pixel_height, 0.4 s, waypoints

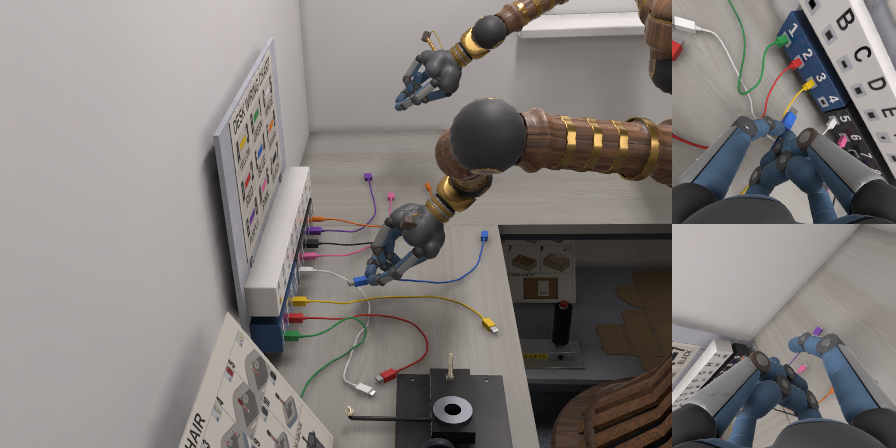R 130 717 1915, -77 63 8, 62 78 -7, 0, tips 0 27 137, 22 0 179, 0 -26 93, -23 1 179. L 24 866 1324, -72 67 -15, -66 -74 -12, 0, tips 0 -27 137, 10 -3 176, 0 25 94, -11 -2 176. Base. Camera 962, -3 49 87, 100 6 0

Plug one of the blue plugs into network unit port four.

R400101244500501500500t500508484i500500499m500501517r499501500 L347272085502526501500t500493485i480500486m500499514r520500486 B500500500
